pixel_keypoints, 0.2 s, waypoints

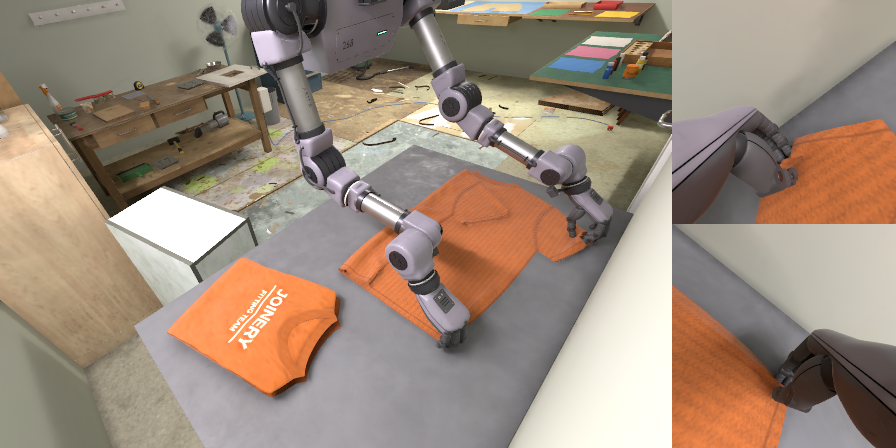R 247 240 740, 9 77 64, 70 41 -59, 4, tips 15 36 125, 21 55 126, 5 55 126, -11 54 122, -29 54 110. L 682 35 921, 10 76 64, -70 -40 59, 16, tips 15 -29 124, 22 -61 125, 5 -60 125, -12 -60 121, -30 -57 109. Base. Camera 696, -10 -76 -64

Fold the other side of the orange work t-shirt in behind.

R614609504604655501611661506t500506500i499493500m500495500r501494500l501495500 L758465504735514501746520507t500497500i500504500m500504500r500504500l501505500
